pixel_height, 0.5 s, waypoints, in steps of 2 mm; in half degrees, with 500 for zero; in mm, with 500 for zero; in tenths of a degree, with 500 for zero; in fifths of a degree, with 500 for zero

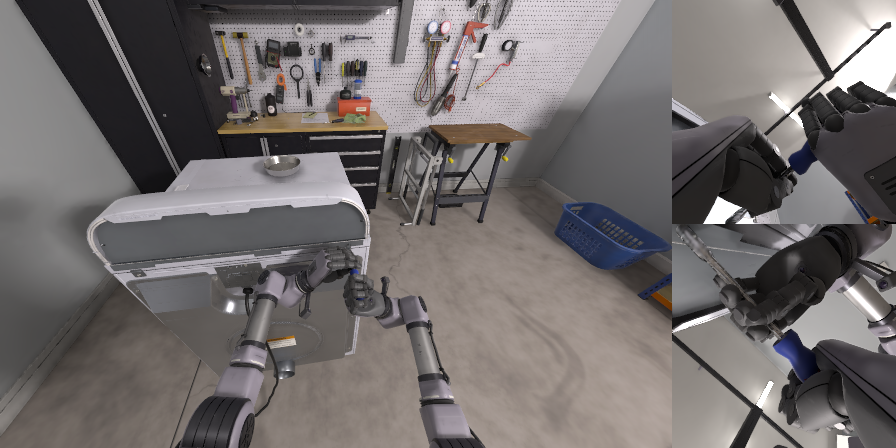R 60 413 310, 3 -99 -14, -100 -2 -5, 0, tips 19 63 109, 21 40 65, 5 38 67, -11 35 62, -28 40 56. L 56 481 394, 98 3 18, -3 100 0, 0, tips 14 -47 122, 21 -50 125, 5 -47 124, -11 -48 122, -30 -55 109. Base. Head 0 40. Camera 1385, 0 64 76, 100 0 0

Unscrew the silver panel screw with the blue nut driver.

R337284471523504386500t506521480i500503497m500505497r500502493l501493498 L353263453500499500501t507465477i498523487m500509494r501507497l500502499 B500500500
